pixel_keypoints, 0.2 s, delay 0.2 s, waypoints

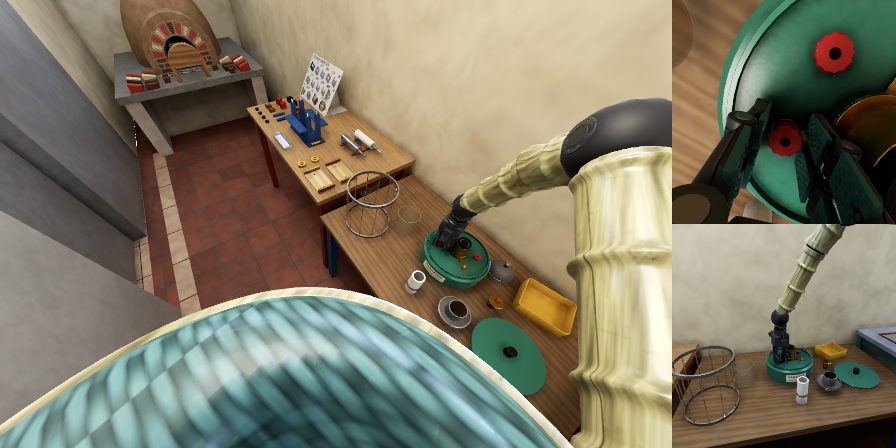R 450 78 955, 0 61 79, 72 55 -42, 34. Base. Camera 1621, 0 -61 -80

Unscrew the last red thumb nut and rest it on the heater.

R615500499600522495608529503
